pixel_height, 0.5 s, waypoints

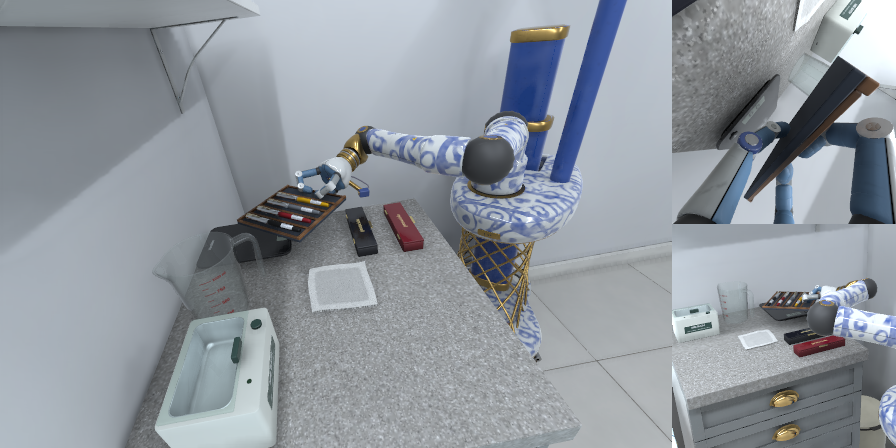R -113 354 653, -66 32 -68, -23 -95 -23, 9, tips 0 0 147, 16 9 108, -17 9 108. Camera 438, -6 54 84, 99 12 0

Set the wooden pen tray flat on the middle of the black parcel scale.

R272196081500473500503t500507497i500500500m500499500
